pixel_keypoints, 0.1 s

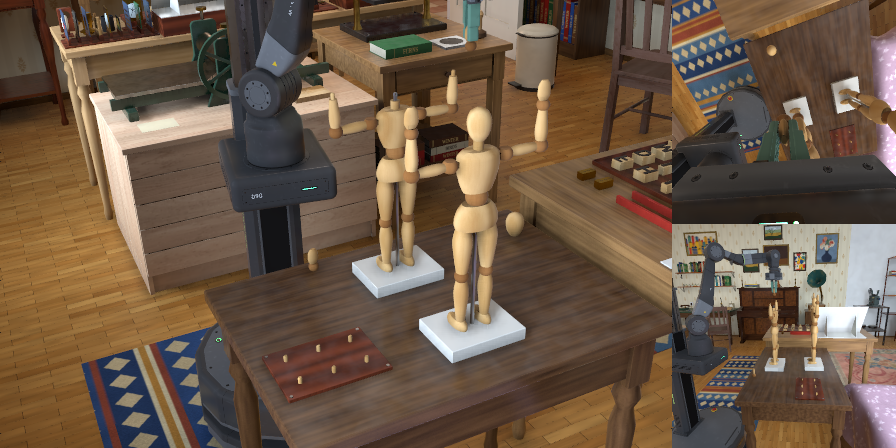R 264 -374 1561, 6 88 47, 20 45 -87, 12. Base. Camera 1638, -5 -88 -46

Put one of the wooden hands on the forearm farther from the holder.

R623135485618221484625226488 B500500500
